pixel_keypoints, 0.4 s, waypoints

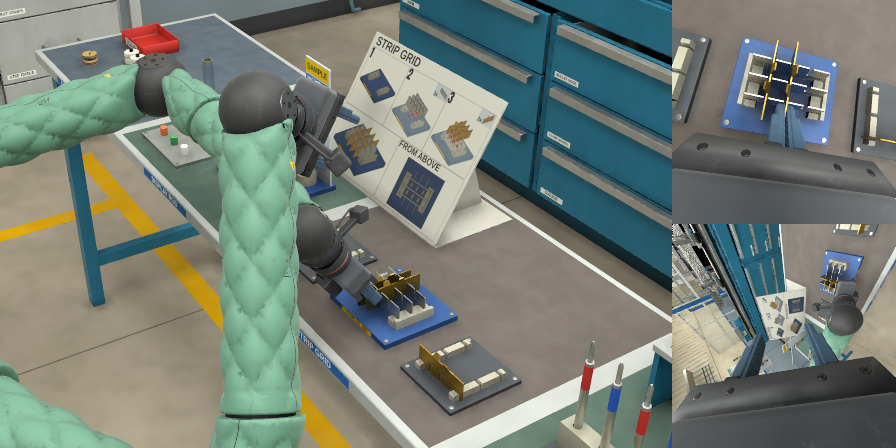R 4 -110 1301, 44 9 89, -41 91 11, 56. L 60 120 1655, 51 51 69, 53 44 -72, 1. Camera 1026, 0 -85 -53

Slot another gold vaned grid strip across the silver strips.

R460349499514335500490413499 L498560503537615504532608502
